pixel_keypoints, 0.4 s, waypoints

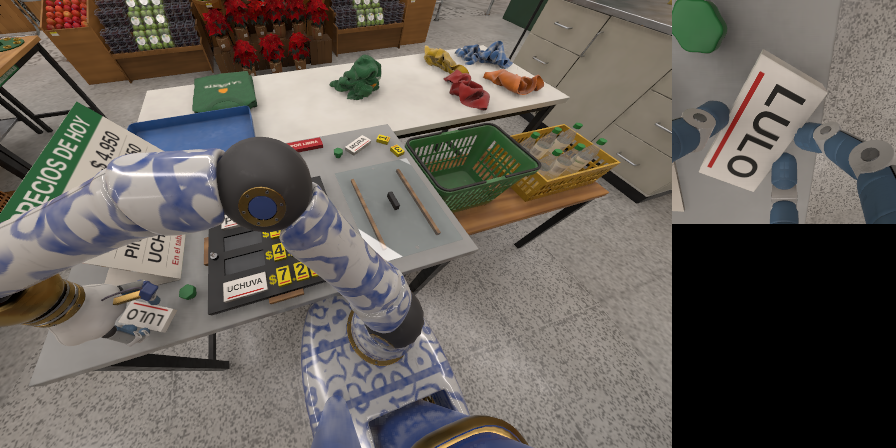R -388 198 439, -2 56 83, -17 81 -56, 37, tips 0 -47 147, 13 9 149, -14 8 150. Base. Camera 533, 0 -55 -84

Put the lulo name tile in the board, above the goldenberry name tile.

R262602506326618489303639526t500508499i498496499m502494499 B500500500
